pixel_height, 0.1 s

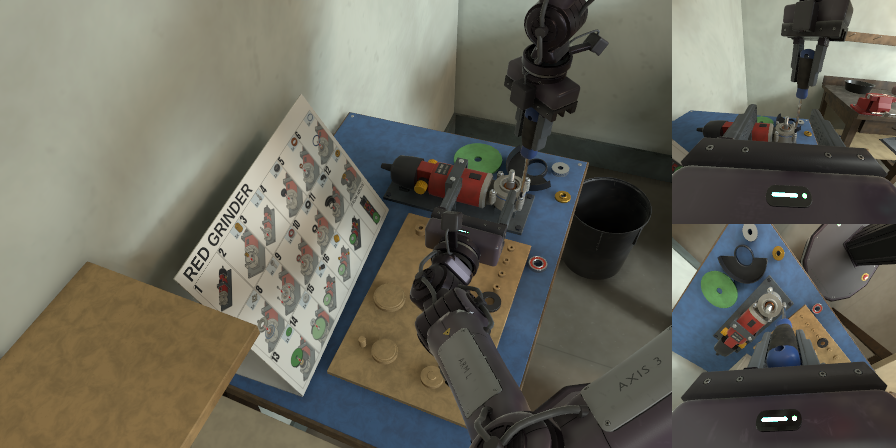R 242 675 749, -4 100 -2, 46 0 -89, 33. L 154 706 658, 43 -1 90, 90 0 -43, 75. Base. Camera 898, -9 75 66, 99 12 0

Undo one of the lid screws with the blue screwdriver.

R529136219500500500468 L483192192 B500500500
